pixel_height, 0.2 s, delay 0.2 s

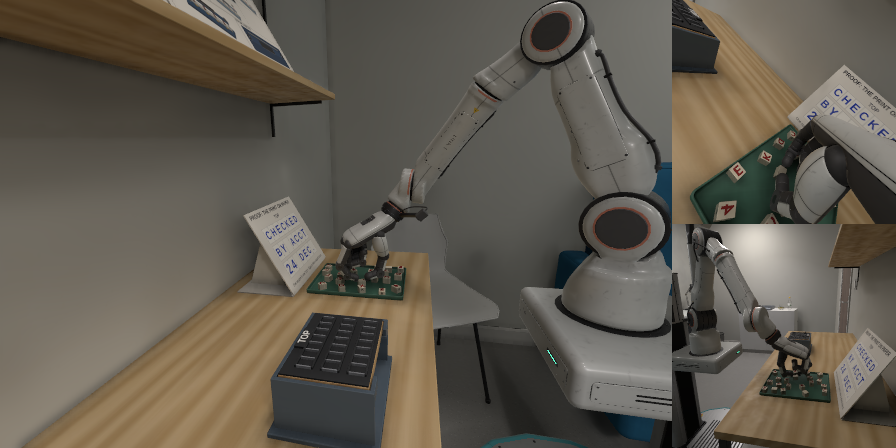R 56 364 836, -6 100 0, -99 -6 -12, 3, tips 24 48 154, 25 84 156, 9 62 93, -14 58 83, -30 58 75. Base. Camera 379, -1 24 97, 100 3 0

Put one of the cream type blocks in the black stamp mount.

R360271048500501497497t501507497i501493497m500502496r500502496l500501497 B500500500
